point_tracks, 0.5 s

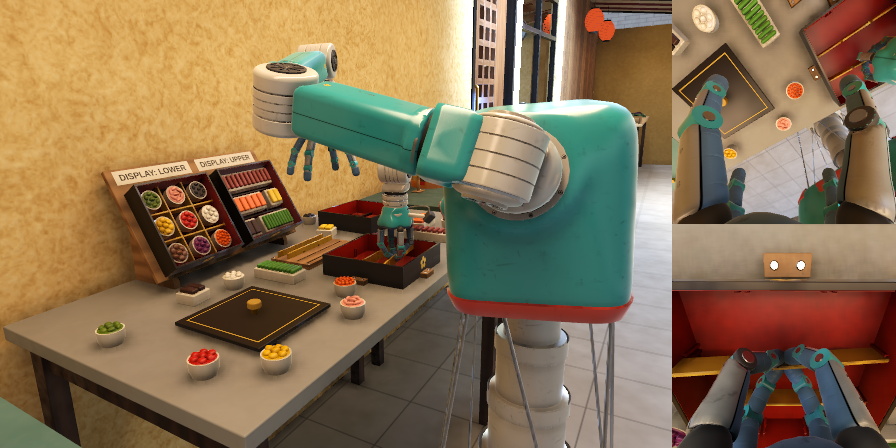R 146 78 1205, 4 97 24, -98 8 -19, 3, tips 0 -8 122, 8 0 122, 0 9 121, -9 0 121. L -28 -111 1018, 4 97 24, 37 -24 90, 126, tips 0 73 123, 73 0 123, 0 -73 123, -73 0 123. Base. Camera 1188, -4 -97 -24
0: (394.3, 206.8, 1.176)
1: (399.2, 254.3, 1.207)
2: (390.1, 255.3, 1.203)
3: (0.000, -0.008, 0.122)
4: (0.008, 0.000, 0.122)
5: (0.000, 0.009, 0.121)
6: (-0.009, 0.000, 0.121)
10: (318.4, 109.7, 0.990)
11: (334.4, 164.7, 1.084)
12: (306.5, 174.6, 0.953)
13: (0.000, 0.073, 0.123)
14: (0.073, 0.000, 0.123)
15: (0.000, -0.073, 0.123)
16: (-0.073, 0.000, 0.123)
base: (0.000, 0.000, 0.000)

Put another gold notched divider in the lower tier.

0: (394.8, 212.1, 1.180)
1: (399.0, 259.4, 1.211)
2: (391.2, 260.3, 1.207)
3: (0.000, -0.005, 0.120)
4: (0.004, 0.000, 0.120)
5: (0.000, 0.005, 0.119)
6: (-0.005, 0.000, 0.119)
10: (318.5, 109.7, 0.990)
11: (334.4, 164.6, 1.084)
12: (306.5, 174.5, 0.953)
